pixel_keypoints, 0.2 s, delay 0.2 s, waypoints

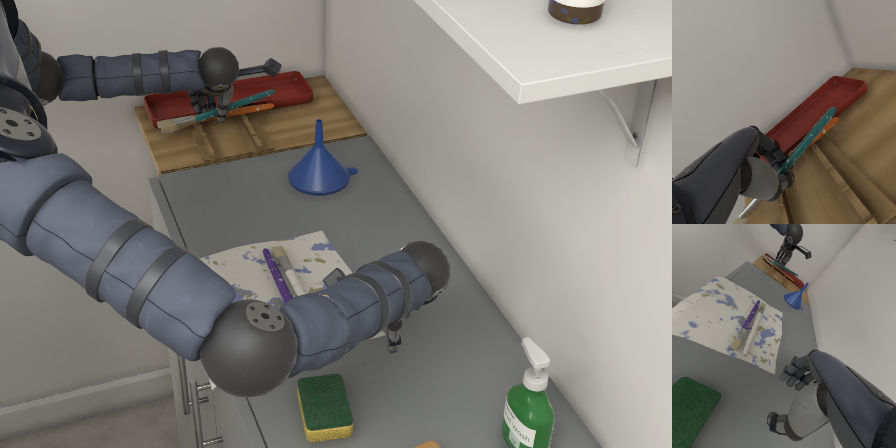R 76 148 1426, -1 79 61, -9 -61 79, 46, tips 15 17 124, 21 78 125, 4 77 125, -12 78 122, -28 80 109. L -228 -217 1977, -6 68 73, 24 72 -65, 1, tips 16 -39 124, 21 -55 125, 4 -56 125, -13 -51 122, -28 -53 109. Base. Camera 1067, 1 -80 -60

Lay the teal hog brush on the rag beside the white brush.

R556557500555680499549629501t500500500i500500500m500500501r500501500l500500500 L386277460390357462390349460t500499500i500501500m500500501r500501500l500500500 B500500500
